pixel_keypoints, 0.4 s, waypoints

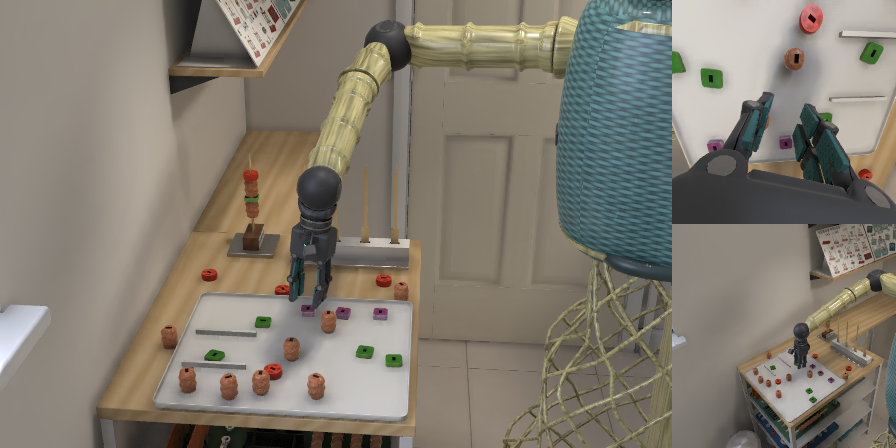R -57 139 1869, -10 91 41, -92 -24 30, 38. Base. Camera 1049, 0 -90 -43

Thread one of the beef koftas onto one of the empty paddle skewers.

R492580456489677426461662433
